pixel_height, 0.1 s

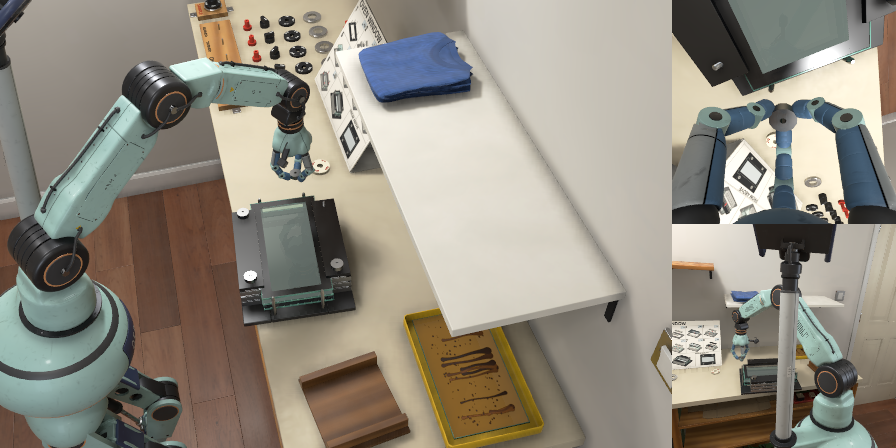R -140 1356 1435, -1 100 0, -75 -1 66, 22, tips 0 -19 145, 15 9 146, -17 10 146. Base. Camera 1491, -2 73 68, 100 3 0

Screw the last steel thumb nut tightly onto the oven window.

R306178138500447499485t500520490i476486484m525486484 B500500500
